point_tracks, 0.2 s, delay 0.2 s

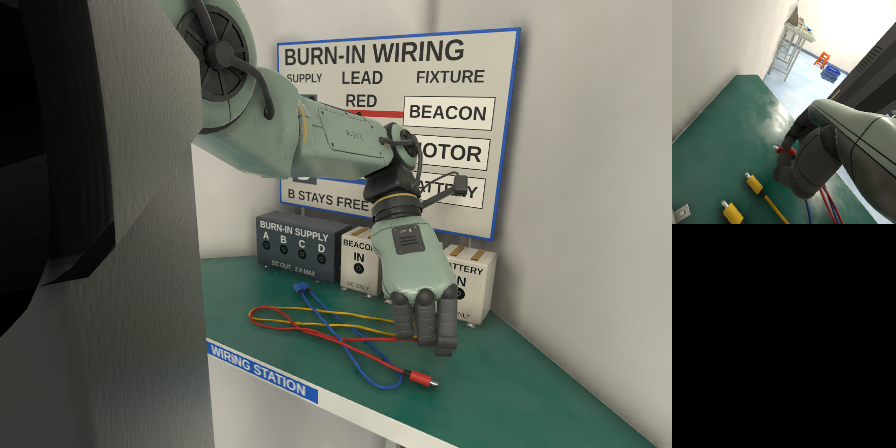R 124 153 529, 16 95 28, 1 28 -96, 0, tips 22 43 127, 25 66 130, 8 54 76, -14 52 67. Base. Camera 327, 2 -96 -28
0: (425.3, 257.0, 0.495)
1: (432.6, 341.3, 0.539)
2: (436.3, 350.3, 0.519)
3: (0.022, 0.043, 0.127)
4: (0.025, 0.066, 0.130)
5: (0.008, 0.054, 0.076)
6: (-0.014, 0.052, 0.067)
base: (0.000, 0.000, 0.000)

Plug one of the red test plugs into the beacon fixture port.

0: (421.8, 262.7, 0.509)
1: (428.5, 344.1, 0.553)
2: (433.0, 352.9, 0.534)
3: (0.024, 0.051, 0.123)
4: (0.026, 0.058, 0.125)
6: (-0.014, 0.051, 0.067)
